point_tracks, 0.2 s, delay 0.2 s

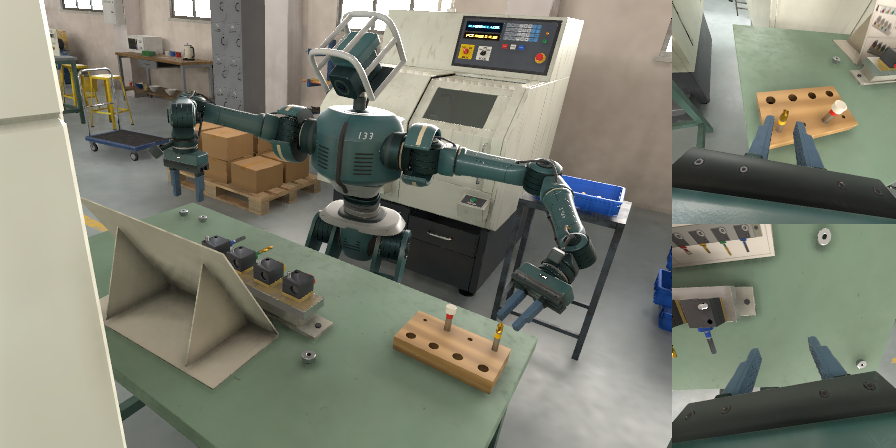R -396 -80 1217, -6 91 41, -91 -23 35, 66. L 354 193 919, -74 65 -17, -51 -38 77, 28. Base. Camera 631, 6 -91 -41
0: (184.2, 149.5, 1.168)
1: (200.3, 196.4, 1.202)
2: (175.0, 189.9, 1.233)
10: (548.7, 278.2, 0.939)
11: (500.1, 311.7, 0.938)
12: (519.4, 324.6, 0.901)
base: (0.000, 0.000, 0.000)

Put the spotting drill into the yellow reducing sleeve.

0: (184.2, 149.5, 1.168)
1: (200.3, 196.3, 1.202)
2: (175.0, 189.9, 1.232)
10: (540.9, 287.1, 0.933)
11: (491.9, 320.9, 0.933)
12: (510.8, 334.3, 0.895)
